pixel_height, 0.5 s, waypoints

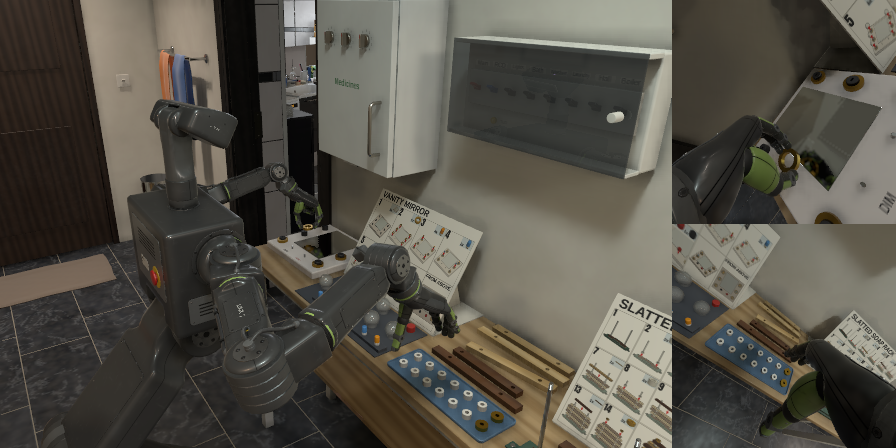R 165 623 923, -1 100 0, 84 1 55, 96, tips 15 -12 123, 21 106 124, 4 106 125, -13 107 122, -28 104 102. L -99 749 1799, 0 100 0, -98 0 -19, 31, tips 15 -23 124, 24 -68 125, 6 -69 125, -10 -43 56, -22 -42 51. Base. Camera 831, 0 38 92, 100 0 0

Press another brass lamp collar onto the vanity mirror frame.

R418335208500499499500t500500500 L303223070501499500486t501492498i499505499m500503499r500500500l500500500 B500500500
